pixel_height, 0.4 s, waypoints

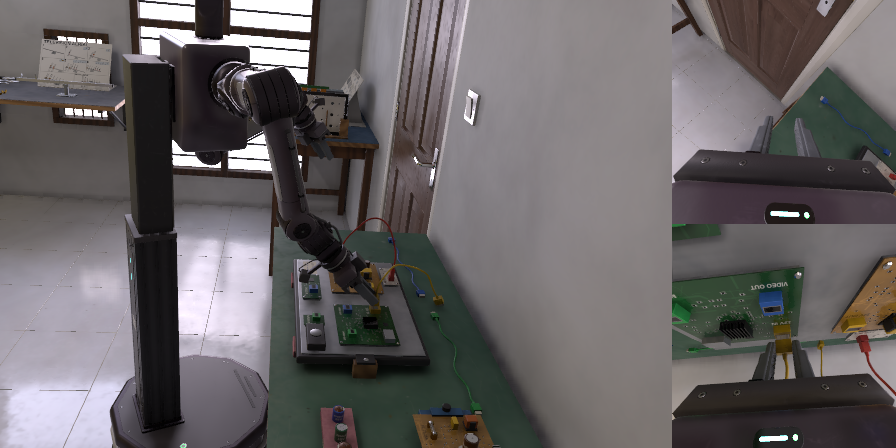R 144 680 1159, 69 72 7, -8 -1 100, 22. L 12 515 1734, 51 82 26, 65 -17 -74, 30. Base. Camera 768, 4 40 92, 100 -9 0

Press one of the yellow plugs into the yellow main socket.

R369299077501500501478 L324154253 B500500501
